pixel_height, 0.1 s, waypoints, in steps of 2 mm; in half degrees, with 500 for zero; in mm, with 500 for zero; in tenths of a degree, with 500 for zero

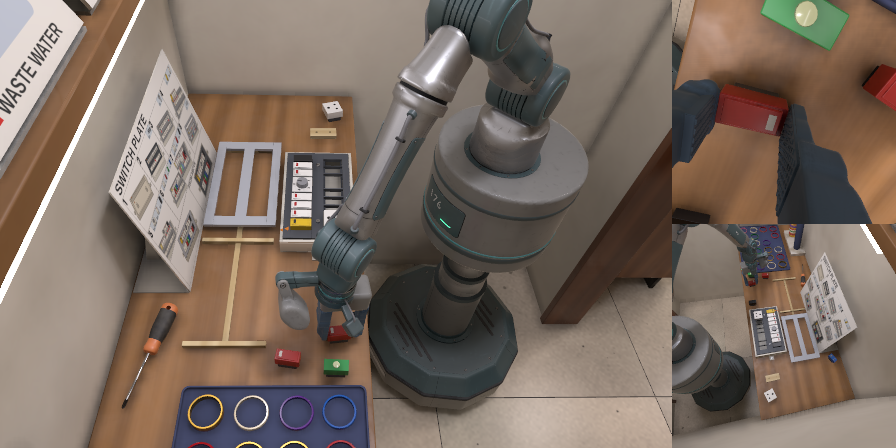R 14 847 457, -8 100 0, -99 -8 -14, 46. Base. Camera 1731, 3 76 65, 100 -4 0

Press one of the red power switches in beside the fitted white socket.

R326328442500501500460 B500499500
